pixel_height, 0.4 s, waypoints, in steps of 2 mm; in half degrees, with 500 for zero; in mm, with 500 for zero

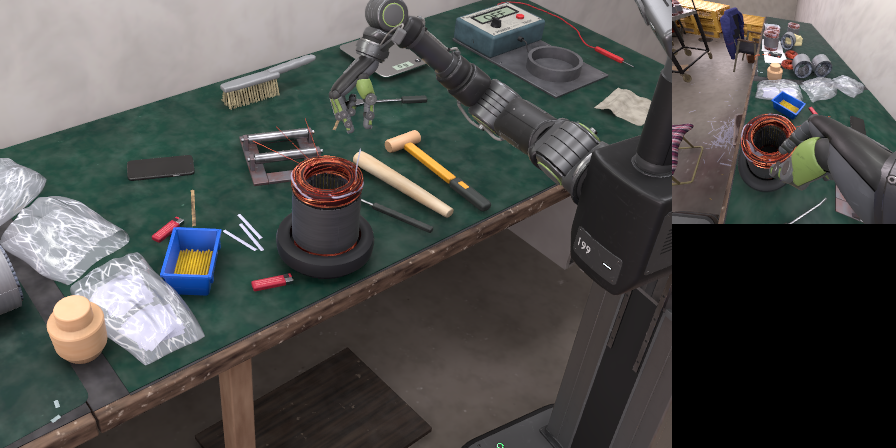R 68 828 1323, 30 86 -42, -95 24 -18, 10, tips 16 32 114, 19 67 113, 6 50 70, -12 46 64, -26 44 58. Camera 1877, 2 63 78, 100 -3 0

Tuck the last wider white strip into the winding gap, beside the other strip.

R357116533500500500508t500492500i499509501m500500500r500499500l500500500
